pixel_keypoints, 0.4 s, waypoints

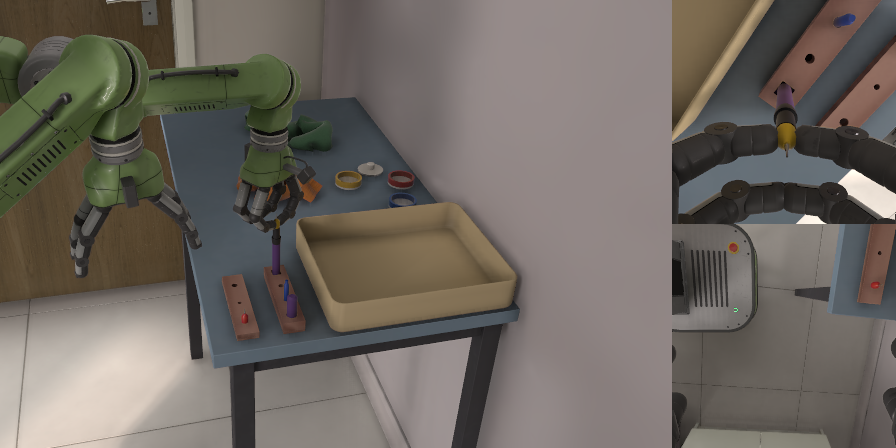R -263 28 982, -3 77 64, 92 -23 32, 126, tips 18 -74 147, 18 74 147, -18 74 147, -18 -74 147. L -115 -1 1269, -6 85 53, -62 39 -68, 6, tips 18 11 130, 18 -10 130, -18 -5 129, -18 6 129. Base. Camera 789, 5 -85 -53

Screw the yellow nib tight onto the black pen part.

R287420500244551500355511500 L442402505435495511447496497t500488492i500519488m500516488r500484489
